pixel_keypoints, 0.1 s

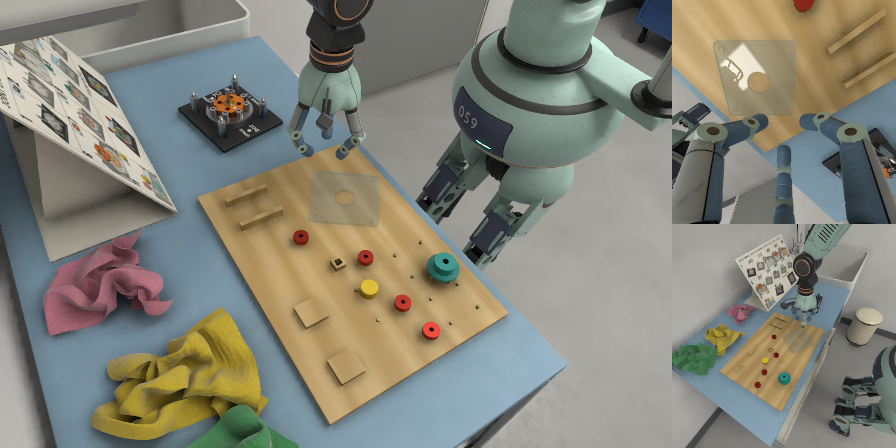R -17 -129 779, -7 63 78, -83 -47 31, 42, tips 0 -29 146, 25 14 147, -25 14 147. Base. Camera 606, 6 -64 -77

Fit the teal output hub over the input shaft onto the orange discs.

R519314468531423469494396473t500500500i500500500m500500500
